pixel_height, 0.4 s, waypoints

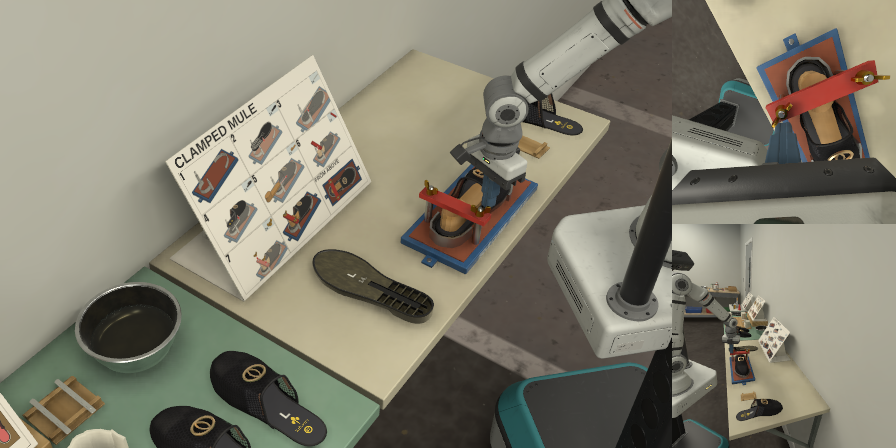R 285 1036 1173, 0 100 0, -58 0 82, 0. Base. Camera 1156, 0 68 73, 100 0 0

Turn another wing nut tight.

R485211120500500499500
